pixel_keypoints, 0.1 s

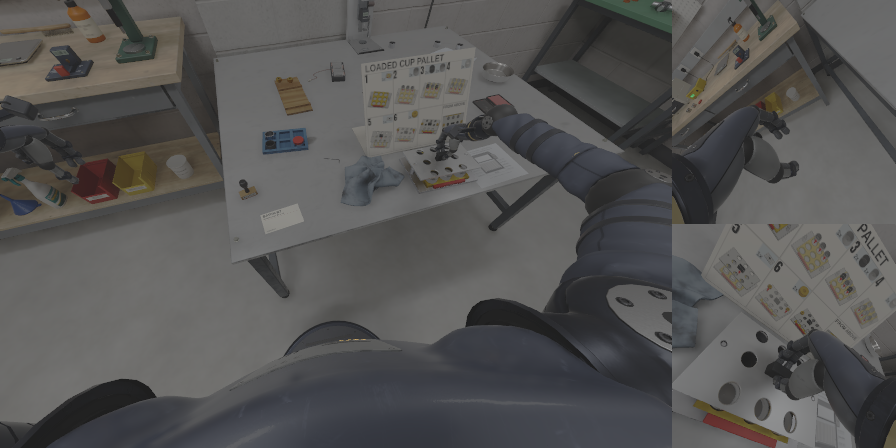R 371 -244 776, 3 50 87, -25 -83 49, 13, tips 15 32 124, 23 60 126, 5 61 126, -10 43 56, -22 42 51. L -599 -125 509, 0 51 86, 44 77 -46, 45, tips 15 -17 124, 23 -76 125, 6 -77 126, -10 -40 66, -22 -39 59. Base. Camera 1356, 0 -51 -86

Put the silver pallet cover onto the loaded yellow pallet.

R621350501607398505604392497t501513496i499492497m500494498r500500500l500500500 L171346499236430503239405496t500501500r500500499l501500499 B500500500
